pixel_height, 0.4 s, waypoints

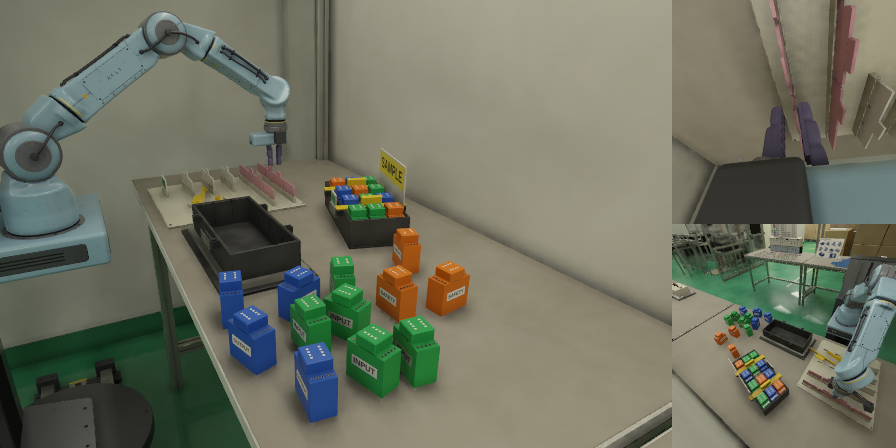R -172 355 1376, 0 100 -1, -88 0 -48, 15. Base. Camera 441, 0 38 93, 100 -1 0

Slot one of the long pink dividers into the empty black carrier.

R274174043
